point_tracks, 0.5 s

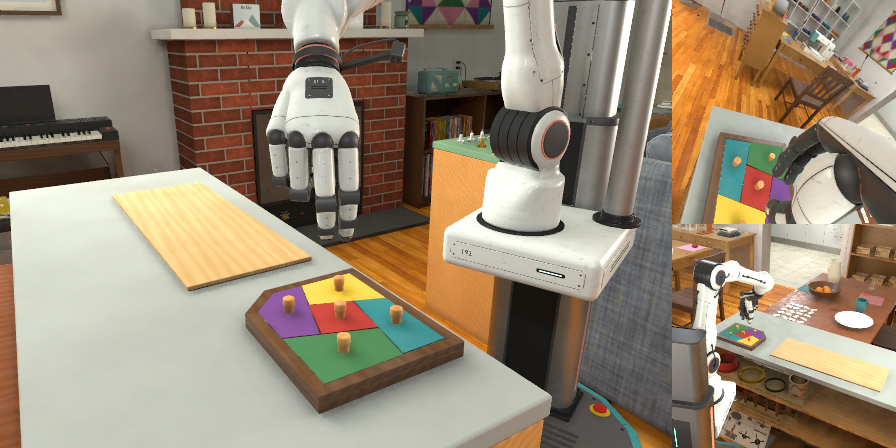R -1 -7 688, 1 94 33, 1 33 -94, 31, tips 21 40 177, 34 93 178, 9 93 178, -14 57 93, -31 56 84. Camera 369, -1 -94 -34
0: (333.3, 125.3, 0.648)
1: (334.2, 211.6, 0.712)
2: (334.7, 224.2, 0.664)
3: (0.021, 0.040, 0.177)
4: (0.034, 0.093, 0.178)
5: (0.009, 0.093, 0.178)
6: (-0.014, 0.057, 0.093)
7: (-0.031, 0.056, 0.084)

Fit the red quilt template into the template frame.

0: (333.3, 121.0, 0.651)
1: (334.5, 207.2, 0.715)
2: (333.3, 219.6, 0.667)
7: (-0.030, 0.056, 0.084)
